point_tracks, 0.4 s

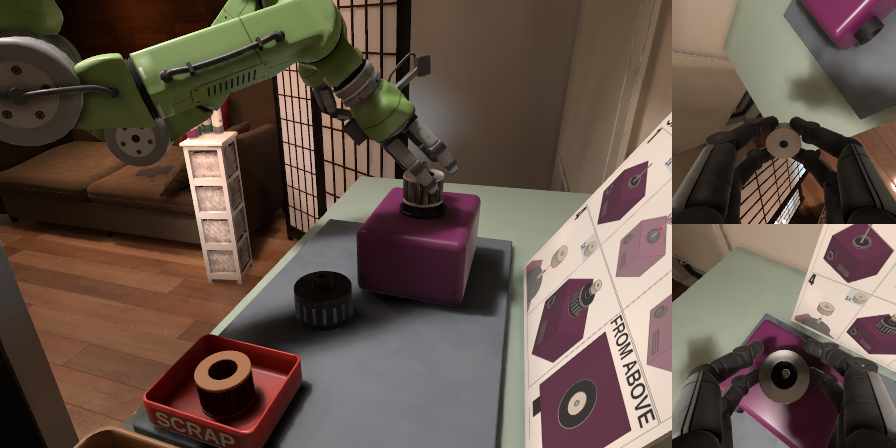R 136 -79 645, 67 62 42, 19 40 -90, 43, tips 18 -30 147, 18 30 146, -18 33 147, -18 -33 147. L 44 -210 829, 58 60 56, -69 72 -6, 11, tips 18 13 145, 18 -14 145, -18 -14 145, -18 13 145. Base. Camera 382, -4 -91 -42
0: (377.5, 107.5, 0.595)
1: (421.8, 161.9, 0.673)
2: (438.6, 174.8, 0.617)
3: (0.018, -0.030, 0.147)
4: (0.018, 0.030, 0.146)
5: (-0.018, 0.033, 0.147)
6: (-0.018, -0.033, 0.147)
10: (320.1, 57.1, 0.762)
11: (353.1, 115.2, 0.828)
12: (364.7, 103.3, 0.830)
13: (0.018, 0.013, 0.145)
14: (0.018, -0.014, 0.145)
15: (-0.018, -0.014, 0.145)
16: (-0.018, 0.013, 0.145)
base: (0.000, 0.000, 0.000)

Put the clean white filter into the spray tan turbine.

0: (378.4, 111.4, 0.595)
1: (422.6, 165.4, 0.674)
2: (439.5, 178.6, 0.617)
5: (-0.018, 0.000, 0.136)
6: (-0.018, 0.000, 0.136)
10: (320.1, 57.1, 0.762)
11: (355.2, 113.0, 0.829)
12: (362.6, 105.4, 0.830)
13: (0.017, 0.001, 0.140)
14: (0.024, 0.006, 0.136)
15: (-0.012, 0.006, 0.136)
16: (-0.012, -0.008, 0.135)
